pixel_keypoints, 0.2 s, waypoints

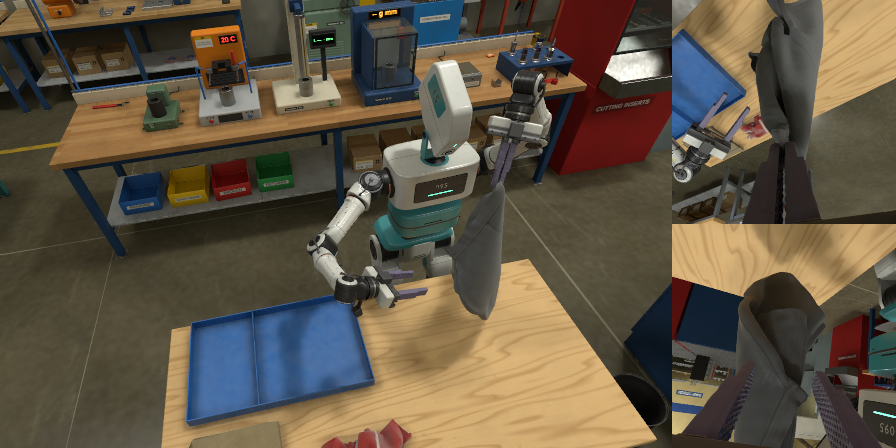R 246 181 1266, 85 0 53, -43 -60 68, 65. L 438 -114 1117, -19 94 27, 96 24 -17, 4. Base. Camera 1386, -4 -71 -70

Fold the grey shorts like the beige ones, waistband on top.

R548589502586599500572571501 L674370500663437499657435498 B500500500
